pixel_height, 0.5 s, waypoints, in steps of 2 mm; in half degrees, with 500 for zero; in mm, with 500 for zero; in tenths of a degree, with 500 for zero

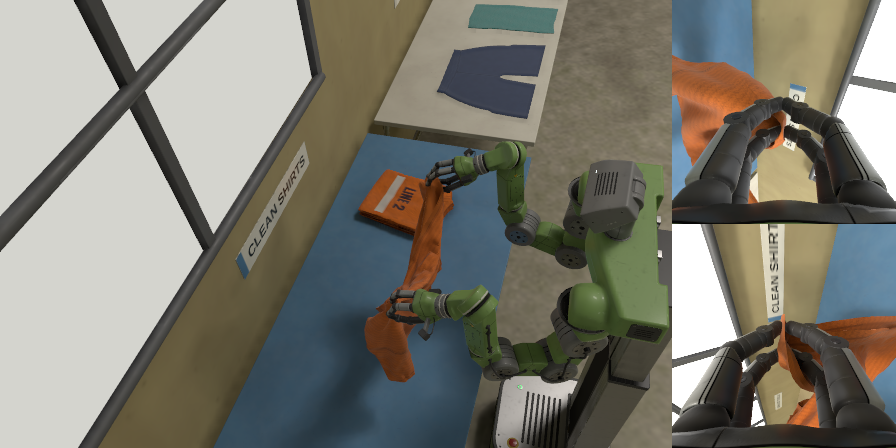R 129 1301 1249, -89 44 12, 43 90 -12, 0, tips 19 -7 147, 18 9 148, -18 8 148, -18 -8 148. L -21 1295 793, -79 51 34, -50 -86 12, 0, tips 18 3 146, 18 -6 148, -18 -6 145, -18 5 145. Base. Camera 2710, -10 76 64, 99 13 0

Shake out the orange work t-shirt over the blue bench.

R431176711506498501500t499536474i500451460m500452459r500548459 L392312701499500498500t500467475i500549458m500541467r500459466 B500500500
